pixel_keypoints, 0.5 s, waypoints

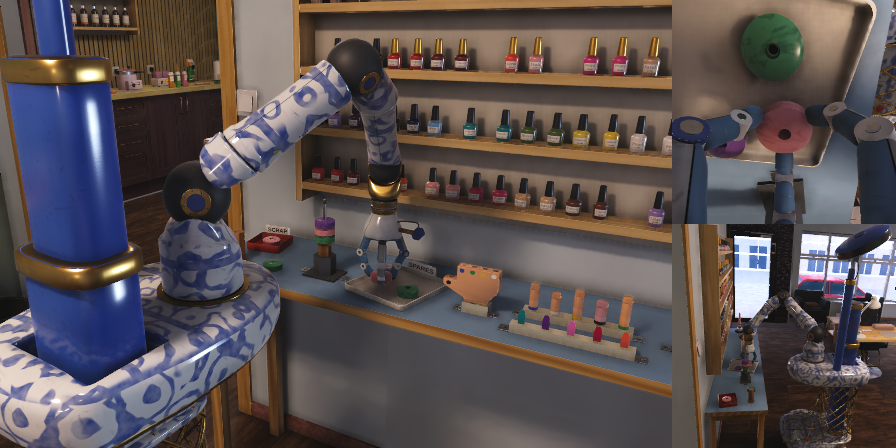R 105 115 1340, -1 96 29, -91 11 -39, 43, tips 0 -29 146, 26 14 146, -26 15 146. Base. Camera 563, 0 -95 -31

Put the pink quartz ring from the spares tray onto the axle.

R524401517533475512513477521t500514494i481490492m518488492 B500500500
